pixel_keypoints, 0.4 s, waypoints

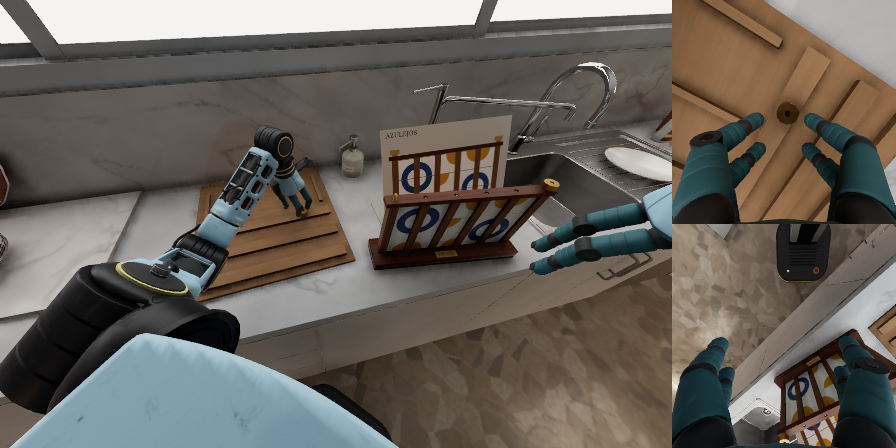R 306 62 250, 0 66 75, -85 -39 35, 112, tips 19 -66 131, 19 66 131, -19 66 131, -19 -66 131. L -122 -59 702, 9 58 81, 72 52 -46, 41, tips 19 28 131, 19 -29 131, -19 -29 131, -19 28 131. Base. Head 32 49. Camera 1482, 0 -66 -75

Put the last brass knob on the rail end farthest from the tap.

R895462498855630499705543499i500500500m500500500 L457438551467487539457476531i500500500m500500500r500500500 B500500500
